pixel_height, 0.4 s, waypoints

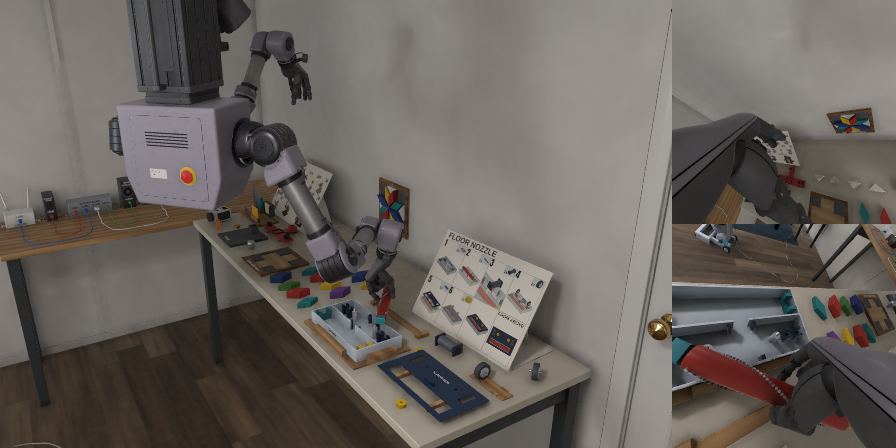R 141 871 1683, 41 91 -10, -82 42 39, 16, tips 14 26 124, 22 68 125, 5 45 63, -12 42 56, -28 39 52. L -131 299 2085, 0 100 0, -36 0 -93, 96, tips 15 12 123, 26 -105 124, 5 -106 125, -16 -106 122, -40 -102 103. Base. Camera 967, -1 35 94, 100 2 0

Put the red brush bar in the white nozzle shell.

R376294113497572494485t504519495i498480494r500501499l500501499 L300098668 B500500500
